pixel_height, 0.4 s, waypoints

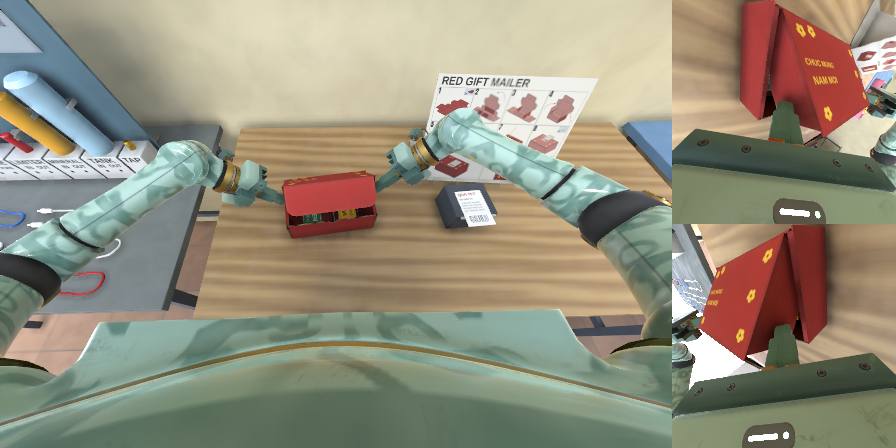R 110 474 362, -66 74 -11, 73 67 12, 0. L -142 474 323, 66 75 11, 74 -67 10, 0. Base. Camera 609, 0 88 47, 100 0 0

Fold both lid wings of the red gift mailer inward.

R396179152502501499500 L258194152500500501500 B500500500
